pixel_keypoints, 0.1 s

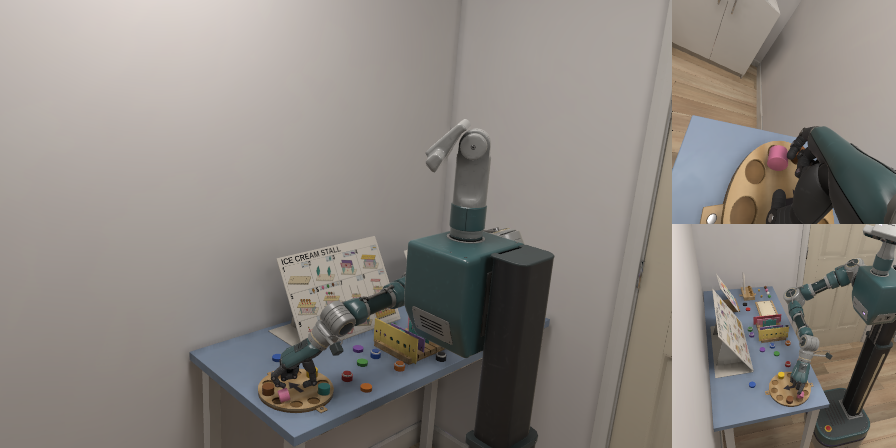R -110 430 1616, -7 94 34, -98 -1 -18, 27, tips 16 18 107, 17 76 107, 6 44 67, -10 40 59, -22 40 53. Base. Camera 910, 4 -96 -28

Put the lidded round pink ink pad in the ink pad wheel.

R482681509488737515469739511t500500500i500500500m500500506r500500503l500499505 B500500500
